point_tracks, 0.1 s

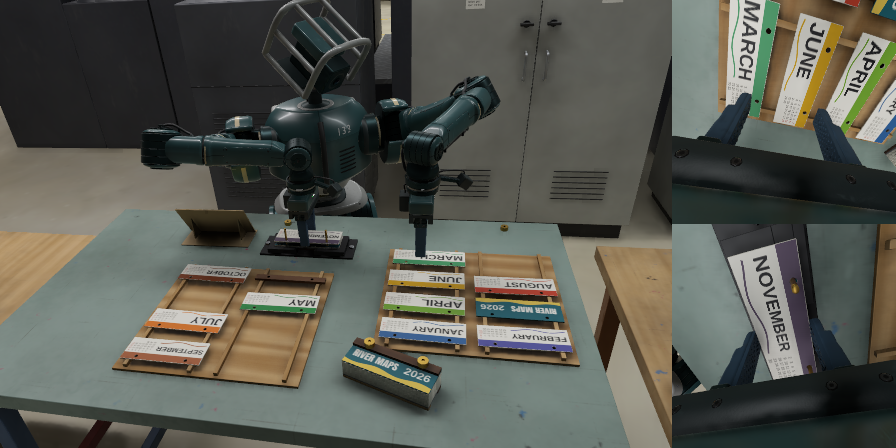R -68 24 1253, 8 86 51, -19 51 -84, 55. L 180 36 1090, 6 86 50, -18 51 -84, 70. Base. Camera 696, -7 -86 -51
0: (301.6, 189.0, 1.192)
1: (310.7, 225.1, 1.285)
2: (303.3, 241.5, 1.222)
10: (421.3, 189.0, 1.030)
11: (419.4, 251.7, 1.052)
12: (421.0, 228.9, 1.128)
base: (0.000, 0.000, 0.000)

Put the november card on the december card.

0: (301.8, 190.9, 1.195)
1: (310.6, 227.4, 1.285)
2: (303.8, 242.5, 1.227)
10: (421.2, 188.9, 1.029)
11: (419.3, 251.6, 1.052)
12: (420.9, 228.8, 1.128)
